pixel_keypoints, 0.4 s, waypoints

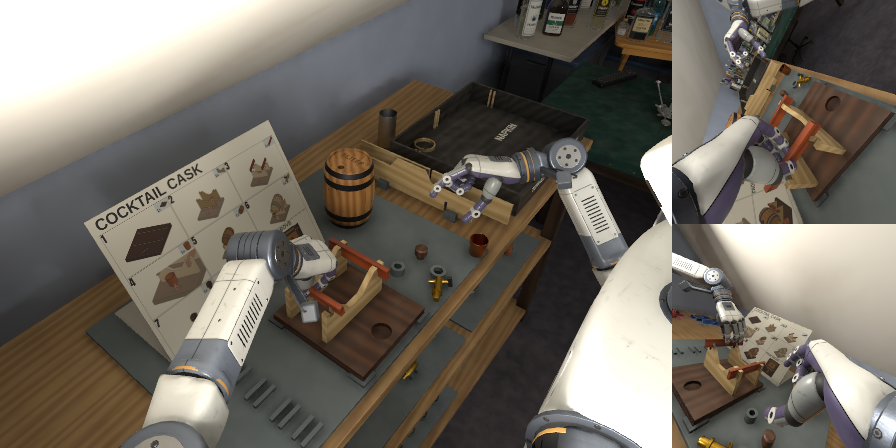R 223 -38 1014, -61 71 34, -79 -57 -23, 46, tips 15 5 125, 15 88 125, 6 44 74, -10 41 66, -21 39 60. L -46 112 933, -16 54 83, -78 44 -43, 3, tips 19 -37 125, 22 -57 123, 2 -52 119, -13 -69 122, -28 -71 109. Camera 1653, 0 -75 -66

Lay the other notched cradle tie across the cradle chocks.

R658399500625483499602455501t500500500i500501500m500500500r500500499l500500500 L483548505470599506477593503t501473488i499510496m503509494r500499500l500500500
